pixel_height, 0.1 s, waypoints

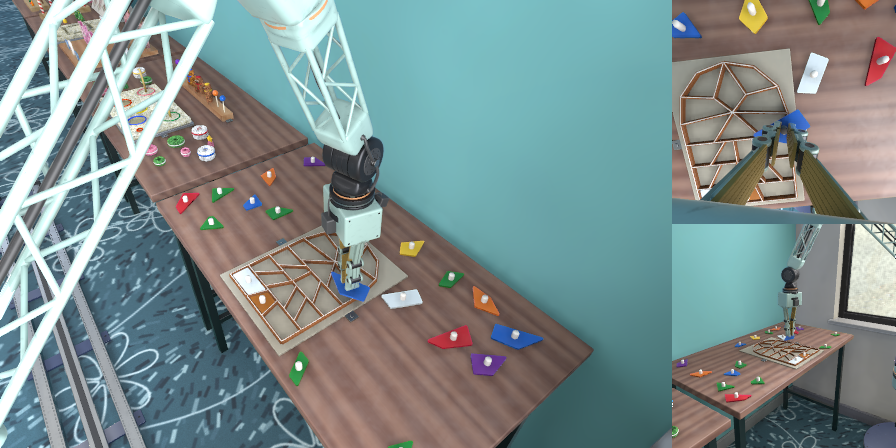R 31 781 698, 0 100 0, 38 0 -92, 13. Base. Camera 863, 0 66 75, 100 0 0

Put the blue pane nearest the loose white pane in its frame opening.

R346273081500521500498
